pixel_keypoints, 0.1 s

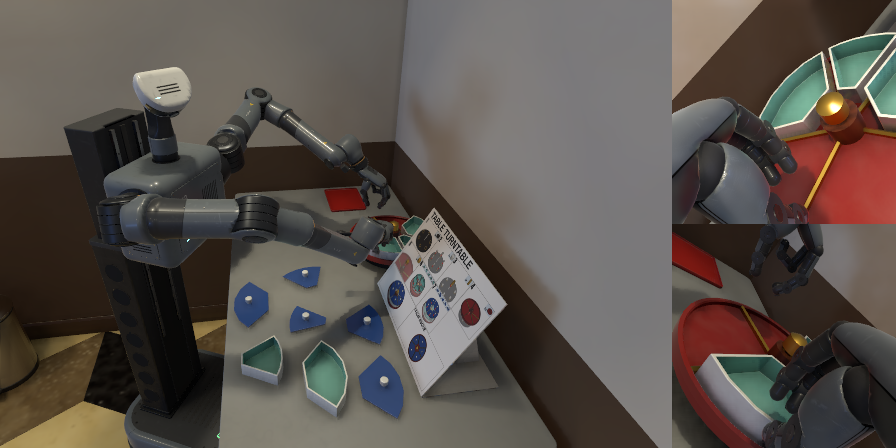R 135 70 1345, 12 66 74, 38 -72 58, 18, tips 16 30 123, 25 65 125, 6 64 124, -13 42 59. L 134 -74 1508, -3 86 50, -99 -11 13, 26, tips 17 -25 124, 25 -68 125, 6 -68 125, -13 -40 66. Base. Camera 841, 2 -86 -51

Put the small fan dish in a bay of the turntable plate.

R537492473537540472543524476t500495500i501503500m500504500r500499505 L538420486527466487543469486t500500500i500500500m500500500r500500500
